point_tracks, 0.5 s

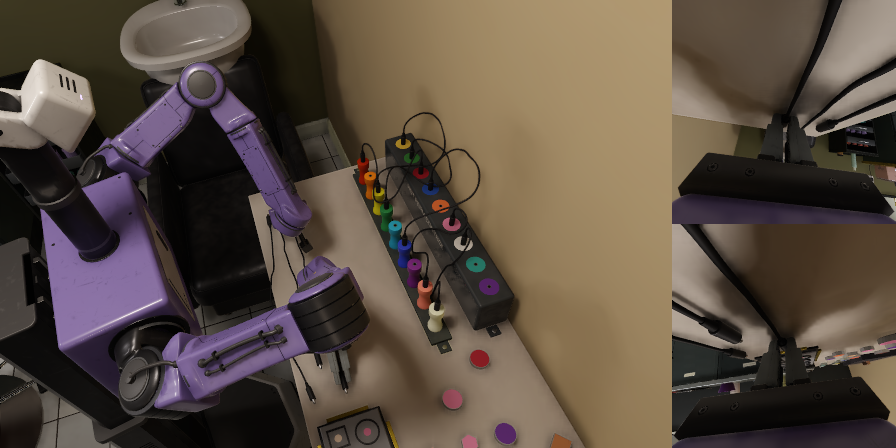R 13 314 1024, 22 97 9, 97 -22 5, 11. L -129 -31 1328, -14 -7 99, -95 29 -11, 10. Base. Camera 1006, -10 -63 -77
0: (328.6, 319.4, 1.013)
1: (333.9, 376.3, 1.023)
2: (348.5, 372.7, 1.025)
10: (288.9, 213.6, 1.210)
11: (281.5, 213.0, 1.327)
12: (292.4, 209.8, 1.330)
base: (0.000, 0.000, 0.000)

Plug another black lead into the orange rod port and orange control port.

0: (330.7, 299.5, 0.967)
1: (338.6, 355.8, 0.992)
2: (348.4, 353.9, 0.991)
10: (286.6, 196.7, 1.177)
11: (283.0, 202.3, 1.295)
12: (290.1, 199.3, 1.297)
